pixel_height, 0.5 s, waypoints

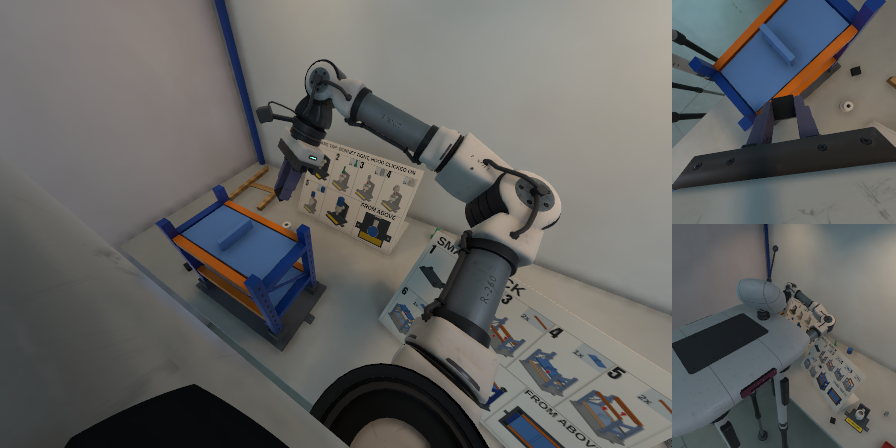R -119 306 403, -46 85 -26, -47 2 88, 28. Base. Head 32 46. Camera 641, 0 72 70, 100 0 0

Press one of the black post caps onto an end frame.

R299210335503584506472
